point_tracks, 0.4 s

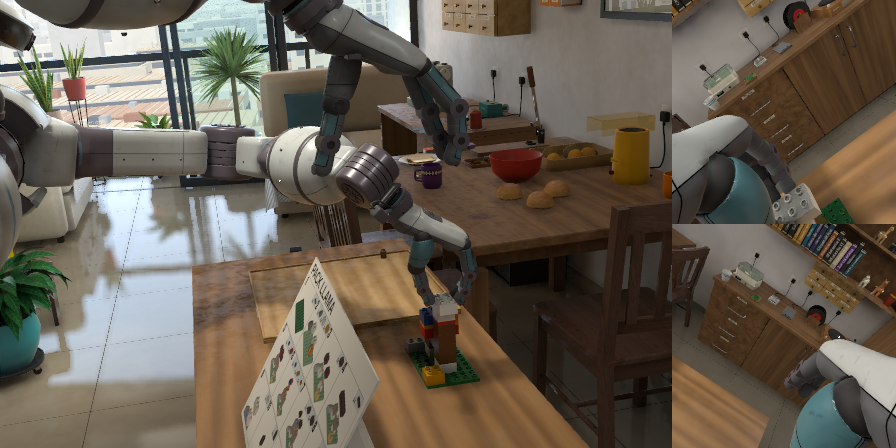R 55 -78 843, 7 95 30, 98 -13 18, 119, tips 21 -14 152, 30 130 154, 6 130 155. L 188 122 1327, 9 94 32, -99 12 -8, 28, tips 22 -32 153, 33 -81 155, 9 -80 155. Base. Camera 684, -7 -95 -30
0: (378.6, 42.4, 0.807)
1: (323.4, 160.0, 0.831)
2: (444.1, 145.8, 0.856)
3: (0.021, -0.014, 0.152)
4: (0.030, 0.130, 0.154)
5: (0.006, 0.130, 0.155)
10: (440.0, 227.9, 1.289)
11: (429.3, 294.3, 1.325)
12: (456.3, 290.8, 1.329)
13: (0.022, -0.032, 0.153)
14: (0.033, -0.081, 0.155)
15: (0.009, -0.080, 0.155)
base: (0.000, 0.000, 0.000)

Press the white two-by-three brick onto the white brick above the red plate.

0: (378.6, 42.4, 0.808)
1: (323.4, 160.1, 0.831)
2: (444.1, 145.8, 0.856)
10: (440.0, 222.8, 1.286)
11: (425.2, 290.0, 1.322)
12: (459.4, 285.8, 1.327)
13: (0.022, -0.025, 0.153)
14: (0.033, -0.089, 0.155)
15: (0.009, -0.090, 0.155)
